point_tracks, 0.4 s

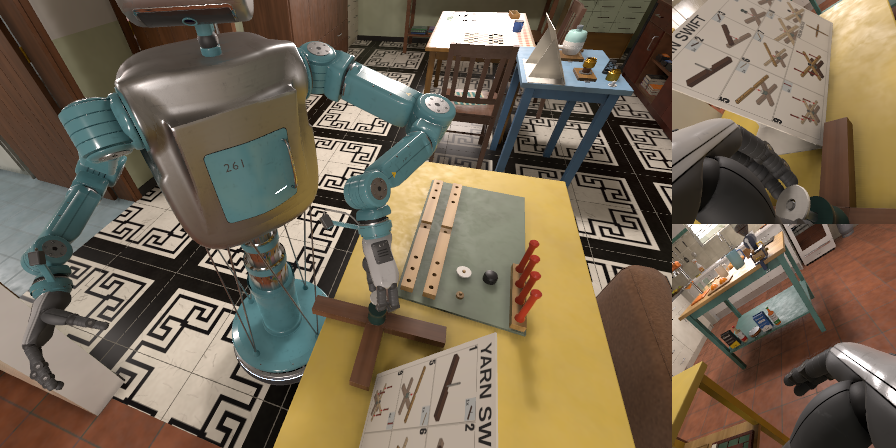R -482 242 602, 86 51 -8, -50 79 -36, 96, tips 15 -12 123, 21 106 124, 4 106 125. L 86 149 667, 4 73 69, -33 -64 69, 31, tips 15 -23 125, 21 -69 126, 4 -70 126. Base. Camera 678, -4 -72 -69
0: (26.6, 318.5, 0.611)
1: (100.6, 324.5, 0.623)
2: (51.7, 382.5, 0.581)
3: (0.015, -0.012, 0.123)
4: (0.021, 0.106, 0.124)
5: (0.004, 0.106, 0.125)
10: (380.1, 257.3, 0.584)
11: (371.4, 285.6, 0.685)
12: (381.9, 305.3, 0.649)
13: (0.015, -0.023, 0.125)
14: (0.021, -0.069, 0.126)
15: (0.004, -0.070, 0.126)
base: (0.000, 0.000, 0.000)

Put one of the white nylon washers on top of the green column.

10: (378.5, 268.1, 0.606)
11: (370.8, 294.7, 0.705)
12: (380.5, 313.2, 0.671)
13: (0.015, -0.024, 0.125)
14: (0.021, -0.067, 0.126)
15: (0.004, -0.069, 0.126)
